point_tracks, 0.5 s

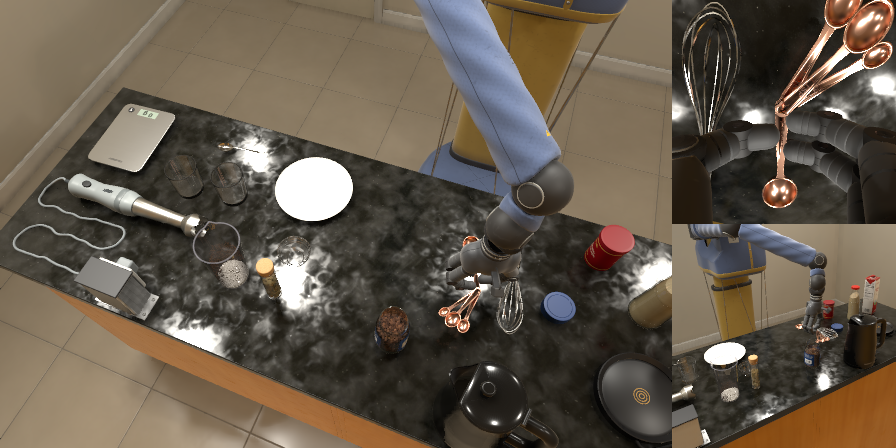R 303 123 1046, 4 45 89, -100 -3 6, 4, tips 0 -16 159, 15 11 161, -15 10 161. Camera 1032, -4 -51 -86
0: (487.7, 258.3, 0.939)
1: (479.7, 279.6, 1.045)
2: (468.6, 279.2, 1.047)
3: (0.000, -0.016, 0.159)
4: (0.015, 0.011, 0.161)
5: (-0.015, 0.010, 0.161)

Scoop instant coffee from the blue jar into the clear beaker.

0: (493.5, 233.6, 0.853)
1: (480.9, 266.1, 0.953)
2: (470.8, 265.1, 0.954)
3: (0.000, -0.011, 0.157)
4: (0.015, 0.008, 0.159)
5: (-0.015, 0.008, 0.159)
